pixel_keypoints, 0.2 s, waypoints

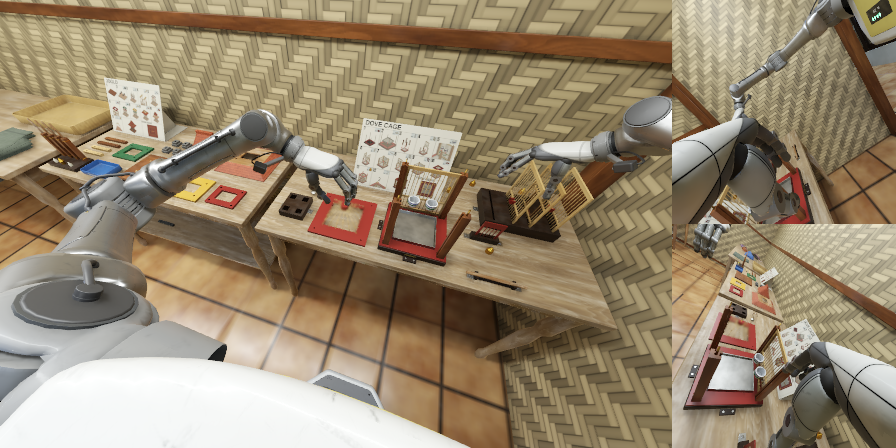R 524 -113 624, -5 59 80, -65 -63 43, 104, tips 9 -10 133, 25 109 136, 6 113 136, -11 113 131. L 2 -64 583, 33 68 66, -90 2 44, 44, tips 14 -20 134, 25 -81 136, 6 -81 135, -11 -82 131. Base. Camera 735, 0 -64 -77

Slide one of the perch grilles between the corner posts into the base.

R721382499708458499663421499t500500500i501503499m500500500r500500499 L481402500487463503512461497t500499500i500500500m500500500r500499500 B509485508
